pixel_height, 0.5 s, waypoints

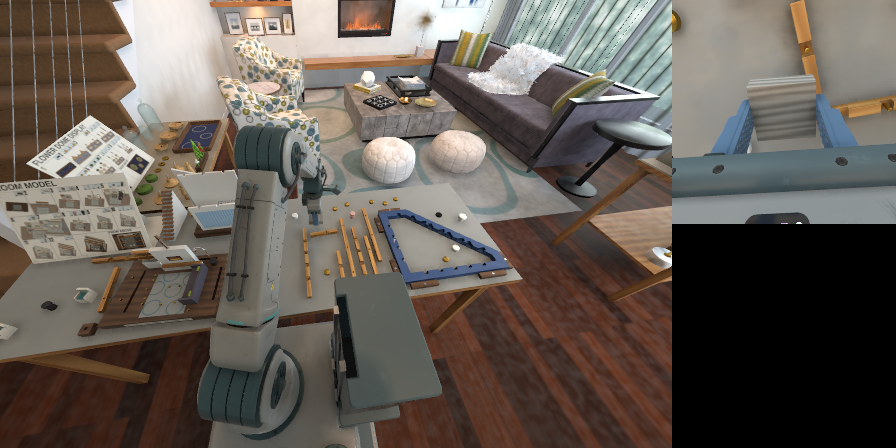R -81 661 621, 0 100 1, 3 1 -100, 55. Base. Head -97 49. Camera 740, 0 75 66, 100 0 0

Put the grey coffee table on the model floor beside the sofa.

R316223087499500500490 B500500500 E500500
